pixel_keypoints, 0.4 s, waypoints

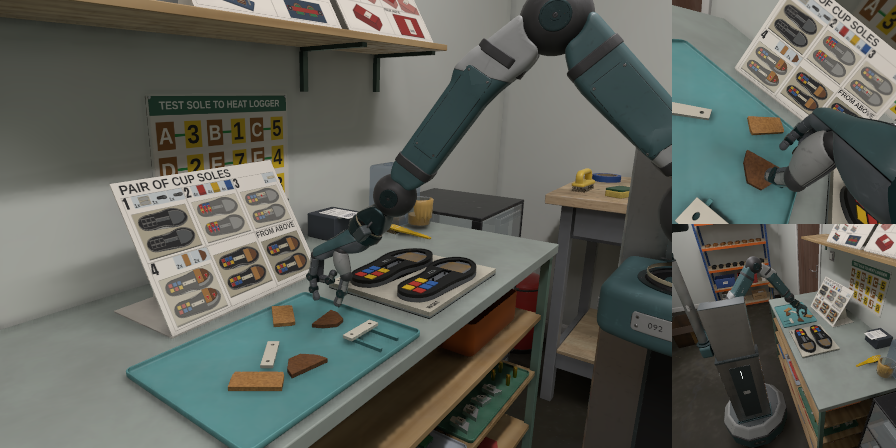R -17 138 945, -9 99 14, -82 -15 56, 21, tips 15 22 124, 15 72 126, 7 44 74. Base. Camera 422, 0 -97 -25

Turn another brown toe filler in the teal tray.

R500519510502617499481606511t500491500i500509500 B500500500
